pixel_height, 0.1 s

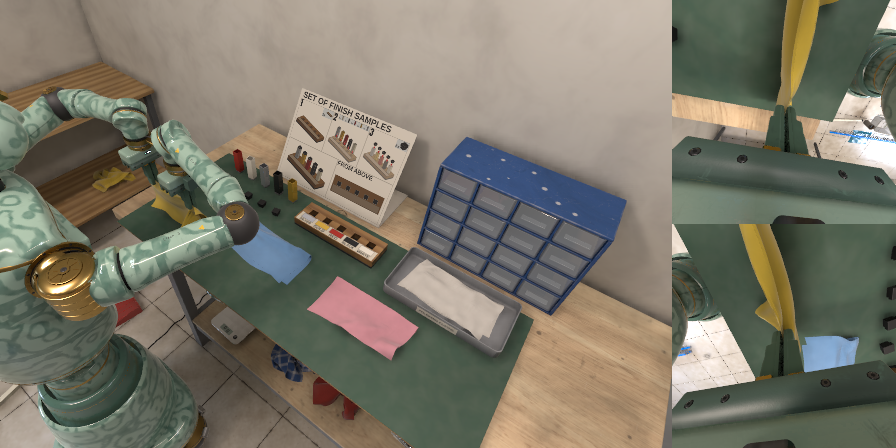R -367 763 796, -1 100 -1, 62 1 79, 2. L -498 764 894, 0 100 0, -61 0 -79, 2. Base. Camera 884, 3 72 69, 100 -5 0

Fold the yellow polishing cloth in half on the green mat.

R197202108500500500503 L160178108500500500501 B500500500
